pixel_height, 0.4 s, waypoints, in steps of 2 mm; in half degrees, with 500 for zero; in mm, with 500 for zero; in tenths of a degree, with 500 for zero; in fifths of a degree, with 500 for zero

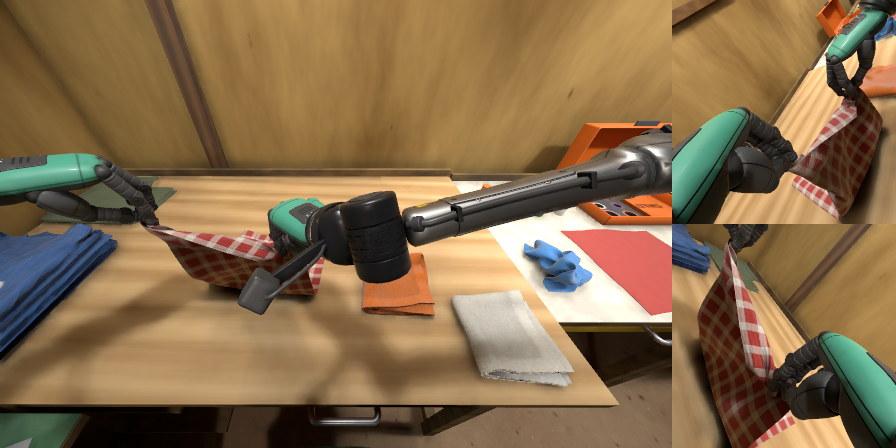R -81 284 258, -21 94 26, -60 -34 73, 0, tips 10 51 119, 24 48 123, 3 60 128, -13 48 122, -28 50 110. L -287 214 252, 27 93 25, -68 37 -64, 0, tips 15 -54 119, 23 -56 126, 4 -54 125, -13 -49 122, -28 -51 110. Base. Head 0 32. Camera 1262, 0 66 75, 100 0 0

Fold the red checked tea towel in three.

R286270476498500498500t509521488i496489494m501485493r500500500 L138244512498499501500t504483489i496520491m501509496r500499500l500500500 B500500500 E500500
